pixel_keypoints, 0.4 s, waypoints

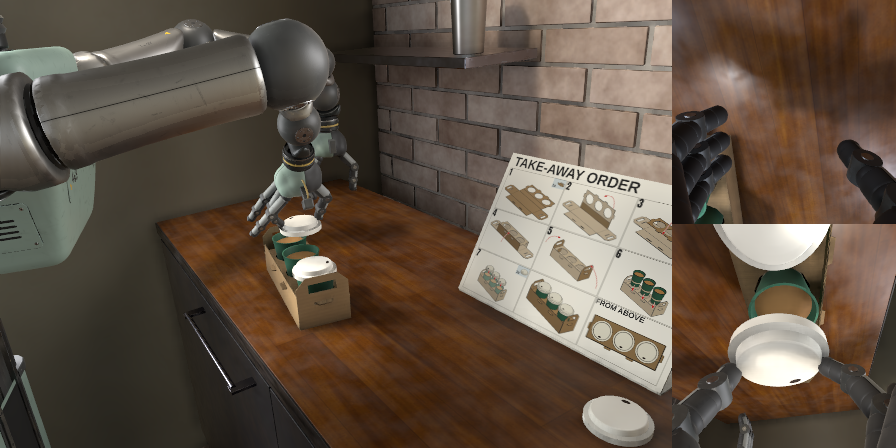R -79 -14 1112, -6 70 71, -94 19 -27, 63, tips 0 -45 145, 23 96 135, 0 36 147, -23 92 138. L -10 -92 1362, 8 93 36, 96 -16 21, 89, tips 0 54 145, 23 -54 147, 0 -53 147, -23 -52 147. Base. Camera 1452, -8 -93 -36

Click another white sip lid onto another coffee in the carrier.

R461439508476499506445509510t500503500i500500500m500495500r500500500 L491375500516440501473449500t500500500i500500500m500500500r500500500 B500500500
